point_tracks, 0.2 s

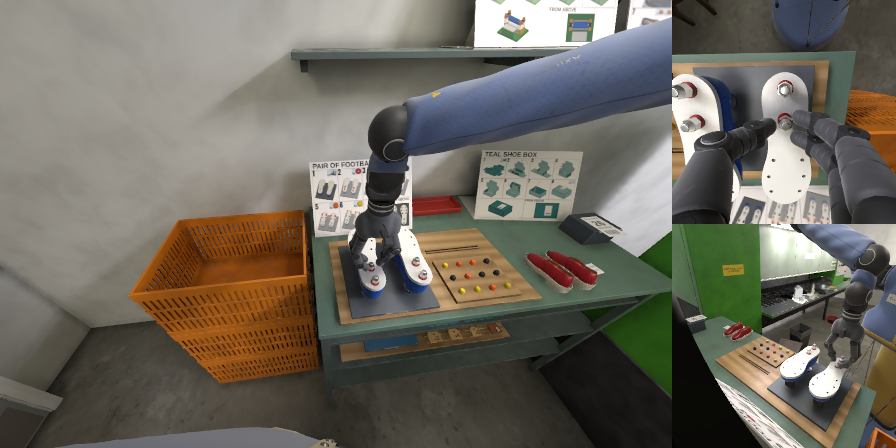R 103 103 630, 0 77 63, -100 4 -4, 19, tips 0 -22 176, 15 20 178, -15 20 178. Base. Camera 639, 0 -77 -64
0: (376.4, 227.0, 0.554)
1: (378.4, 259.3, 0.631)
2: (364.7, 259.8, 0.629)
3: (0.000, -0.022, 0.176)
4: (0.015, 0.020, 0.178)
5: (-0.015, 0.020, 0.178)
base: (0.000, 0.000, 0.000)

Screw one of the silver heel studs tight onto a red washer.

0: (376.1, 226.5, 0.554)
1: (377.1, 256.7, 0.637)
2: (365.4, 261.7, 0.623)
3: (0.000, -0.021, 0.176)
4: (0.015, 0.021, 0.178)
